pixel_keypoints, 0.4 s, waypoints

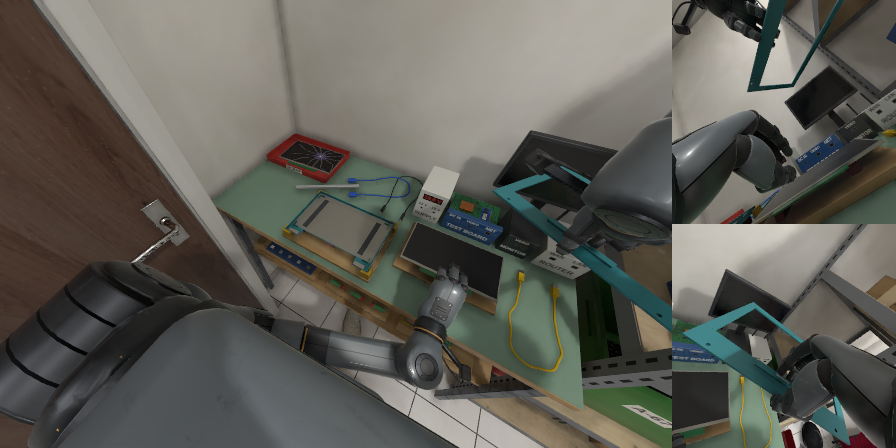R 375 28 347, 16 57 81, 92 -39 9, 27, tips 17 26 123, 26 69 125, 6 70 124, -14 43 57. L 285 138 555, 43 -26 86, -26 88 40, 14, tips 17 -31 124, 25 -61 125, 6 -62 125, -13 -40 66. Base. Camera 605, 0 -62 -78

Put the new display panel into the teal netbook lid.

R812443505730530506746518501t502517496i499489497m500490496r500499501 L608634571605602560612584556t500500500i500501499m500500500r500500500 B500500500
